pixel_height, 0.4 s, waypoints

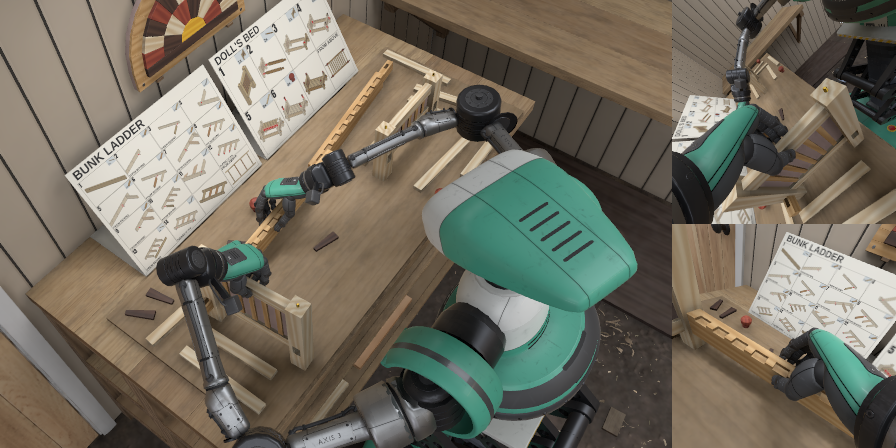R -154 1221 863, -28 92 -28, -92 -17 35, 18, tips 17 29 124, 21 64 126, 4 61 125, -12 58 121, -28 58 109. L -163 1096 624, 3 100 4, -72 4 -70, 12, tips 17 -33 124, 21 -61 126, 3 -57 125, -12 -54 122, -28 -54 109. Base. Camera 1320, 0 82 58, 100 0 0

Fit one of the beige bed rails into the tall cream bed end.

R271222094497501502485t502530488i499486496m500491496r500496498l500500500 L254284226498500502488t500467484i499516494m502510496r501506498l500500500 B500500500
